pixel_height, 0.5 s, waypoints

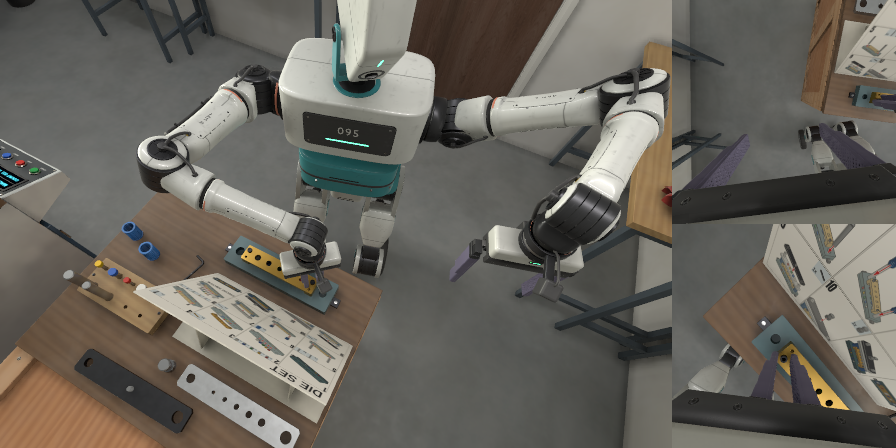R -32 843 289, 0 100 0, -97 0 -24, 22. L 320 613 213, 0 100 0, -98 0 19, 128. Base. Camera 910, 3 88 48, 100 -4 0

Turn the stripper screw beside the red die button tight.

R311280067500376500500 L490280298 B500500500
